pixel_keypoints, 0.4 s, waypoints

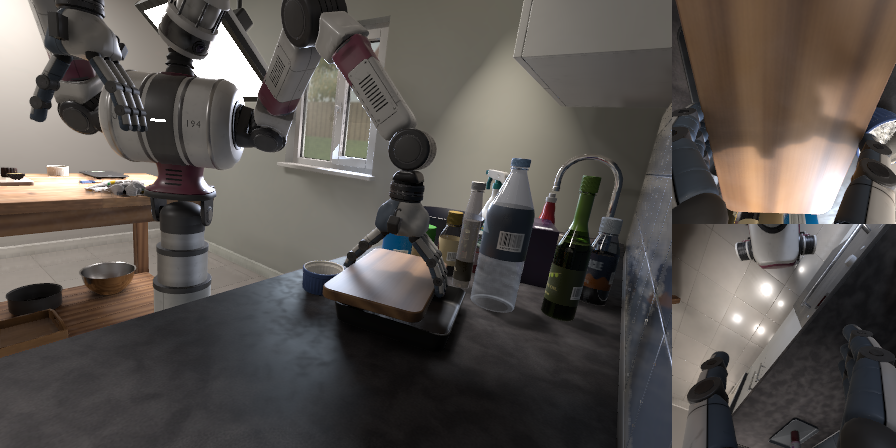R -394 -170 560, -10 97 22, 100 9 2, 126, tips 0 -75 145, 23 74 147, 0 74 147, -23 74 147. L 108 99 663, -10 97 22, -90 -19 39, 126, tips 0 91 135, 23 -87 138, 0 -87 138, -23 -87 138. Camera 304, 10 -97 -22

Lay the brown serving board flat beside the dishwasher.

R247215499 L540484382492572392574605381t500476511i500513506m500512506r500512506
